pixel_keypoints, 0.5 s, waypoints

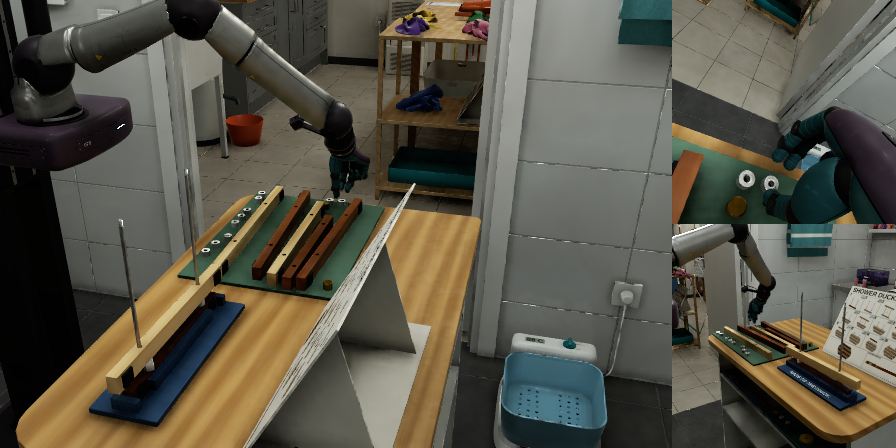R 11 -81 1628, -10 87 48, 44 -39 81, 27, tips 15 26 124, 23 68 125, 6 68 125, -10 40 66, -22 39 60. Base. Camera 689, 0 -90 -44

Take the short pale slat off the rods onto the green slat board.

R511393506501467508509457504t499501500i500500500m500500500r500500499l500500500 B500500500
